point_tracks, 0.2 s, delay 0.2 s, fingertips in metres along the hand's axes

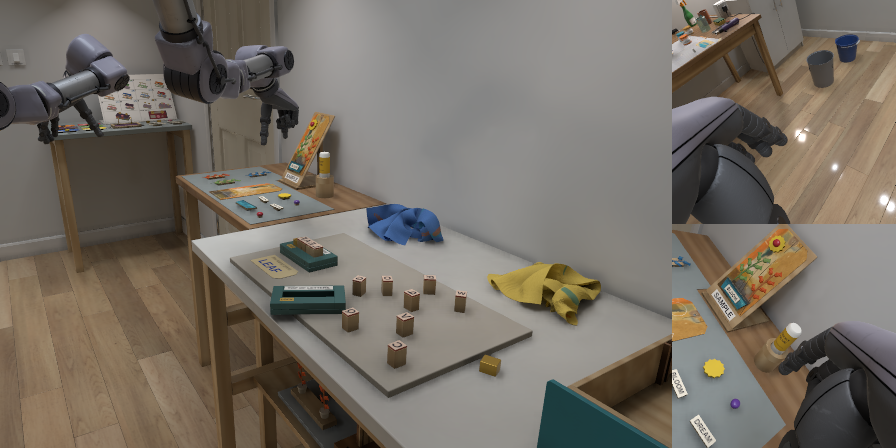R -157 -231 1418, -2 94 34, 51 -28 81, 65, tips 15 -8 124, 25 100 126, 5 44 75, -11 40 66, -27 37 60. L -643 -223 1318, 5 80 59, 100 -4 -4, 96, tips 15 12 123, 26 -105 124, 5 -106 125, -16 -106 122, -40 -102 103. Base. Camera 458, 0 -95 -32
0: (275.1, 89.8, 1.377)
1: (266.0, 138.6, 1.384)
2: (285.3, 133.8, 1.452)
3 thumb: (0.015, -0.008, 0.124)
4 index: (0.025, 0.100, 0.126)
5 middle: (0.005, 0.044, 0.075)
6 ring: (-0.011, 0.040, 0.066)
7 little: (-0.027, 0.037, 0.060)
10: (56.9, 86.1, 1.247)
11: (97.5, 131.6, 1.316)
12: (51.4, 133.5, 1.320)
13 thumb: (0.015, 0.012, 0.123)
14 index: (0.026, -0.105, 0.124)
15 middle: (0.005, -0.106, 0.125)
16 ring: (-0.016, -0.106, 0.122)
17 little: (-0.040, -0.102, 0.103)
base: (0.000, 0.000, 0.000)

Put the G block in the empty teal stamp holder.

0: (283.4, 93.3, 1.293)
1: (276.0, 144.2, 1.319)
2: (293.4, 139.7, 1.361)
3 thumb: (0.015, 0.010, 0.124)
4 index: (0.024, 0.083, 0.126)
6 ring: (-0.011, 0.040, 0.067)
10: (56.9, 86.1, 1.247)
11: (97.5, 131.6, 1.316)
12: (51.3, 133.5, 1.320)
